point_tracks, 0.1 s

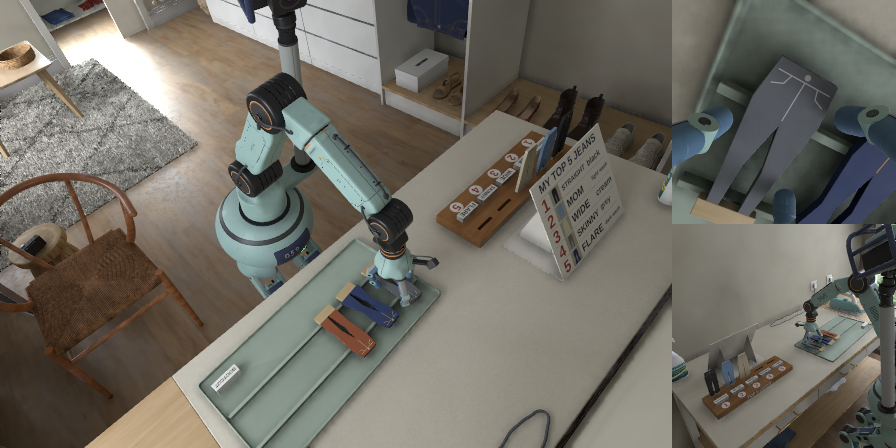R 154 157 1132, 16 65 74, -70 61 -39, 79, tips 0 -48 147, 41 24 147, -41 24 146. Base. Camera 1001, -15 -66 -74
0: (392.9, 256.8, 1.043)
1: (408.2, 272.5, 1.151)
2: (383.0, 298.3, 1.113)
3: (0.000, -0.048, 0.147)
4: (0.041, 0.024, 0.147)
5: (-0.041, 0.024, 0.146)
base: (0.000, 0.000, 0.000)

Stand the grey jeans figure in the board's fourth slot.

0: (393.1, 259.6, 1.052)
1: (408.3, 275.0, 1.159)
2: (383.4, 300.6, 1.121)
4: (0.041, 0.023, 0.147)
5: (-0.042, 0.024, 0.146)
